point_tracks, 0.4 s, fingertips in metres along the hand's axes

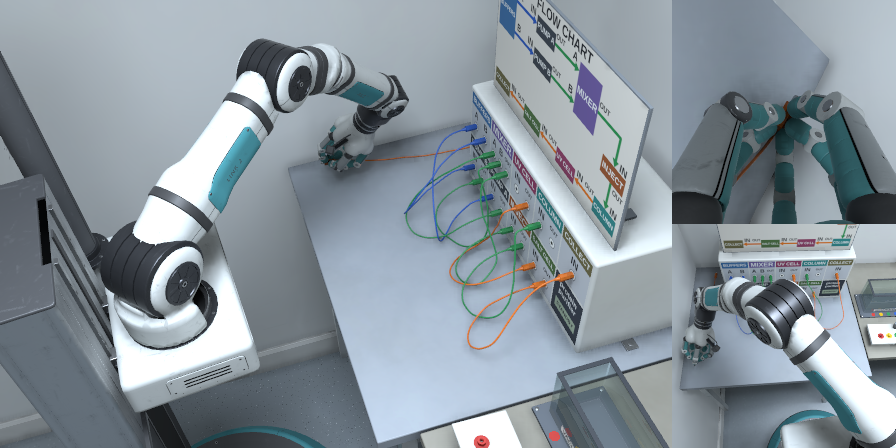R -6 -152 1705, -45 44 78, 10 -84 54, 7, tips 0 -12 143, 17 -5 147, 6 7 142, -8 12 144, -13 -5 145. Camera 1170, -10 -69 -72
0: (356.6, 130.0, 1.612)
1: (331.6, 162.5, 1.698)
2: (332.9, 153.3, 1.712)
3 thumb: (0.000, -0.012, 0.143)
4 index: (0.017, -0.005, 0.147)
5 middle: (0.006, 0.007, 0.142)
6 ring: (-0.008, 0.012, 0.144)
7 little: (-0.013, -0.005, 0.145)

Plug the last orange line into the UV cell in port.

0: (356.8, 129.9, 1.612)
1: (331.9, 161.2, 1.700)
2: (332.8, 154.4, 1.711)
3 thumb: (0.000, -0.011, 0.143)
4 index: (0.006, -0.002, 0.141)
5 middle: (0.004, 0.005, 0.142)
6 ring: (-0.004, 0.005, 0.141)
7 little: (-0.005, -0.001, 0.141)
